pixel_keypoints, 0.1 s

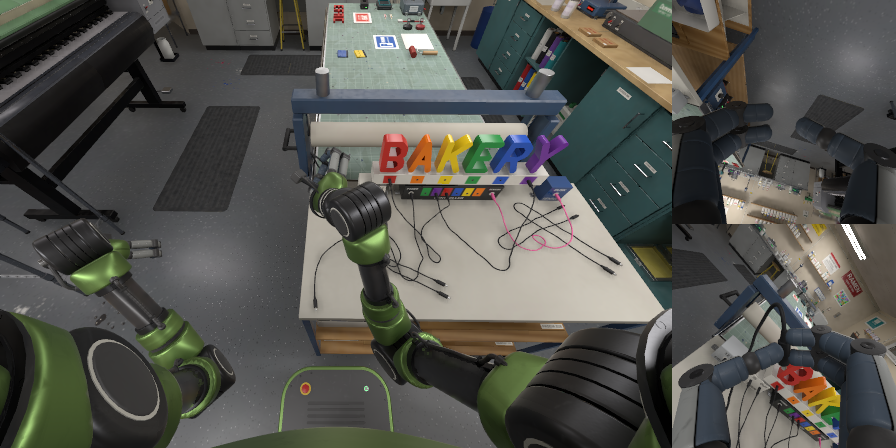R -24 -143 583, -9 -74 67, 58 -59 -57, 2, tips 0 -9 125, 12 10 130, -12 10 131. L -488 74 663, 12 10 99, -98 19 10, 21, tips 0 20 130, 12 -18 131, -12 -18 131. Base. Head 0 55. Camera 774, 0 -57 -82

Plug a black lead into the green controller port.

R495446487487386453488378453t500516489i500484490m500482489 L266541500307543500319538501t500500500i500500500m500499500
